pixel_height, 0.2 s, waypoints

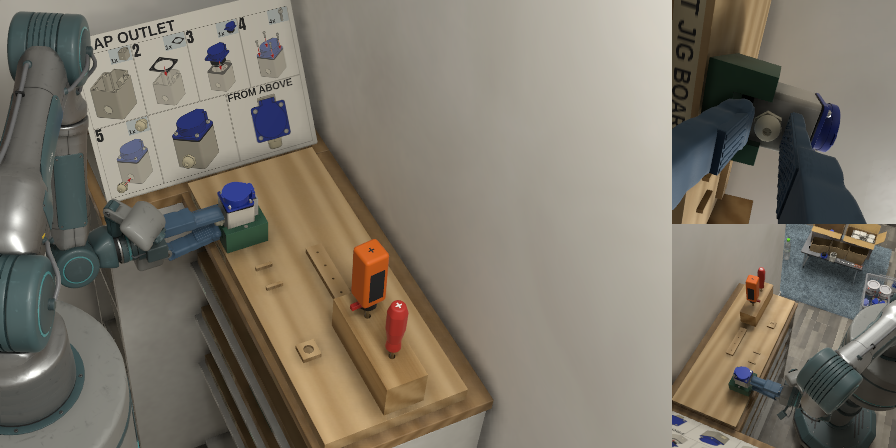R -148 1412 1301, 90 1 43, 1 -100 0, 25. Base. Camera 1503, 3 74 67, 100 -4 0

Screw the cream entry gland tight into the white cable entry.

R212214088446500474500
